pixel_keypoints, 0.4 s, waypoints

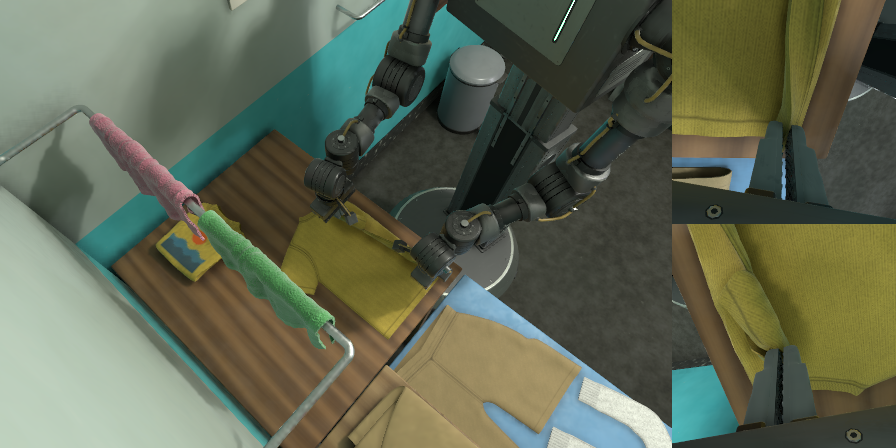R 6 -30 1188, 14 34 93, -66 73 -16, 2. L 246 119 1148, 21 26 94, 64 -76 7, 5. Base. Camera 1882, -2 -46 -89

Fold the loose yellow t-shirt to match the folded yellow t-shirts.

R493460511502483510494495508 L594559504599563504591577504 B500500500
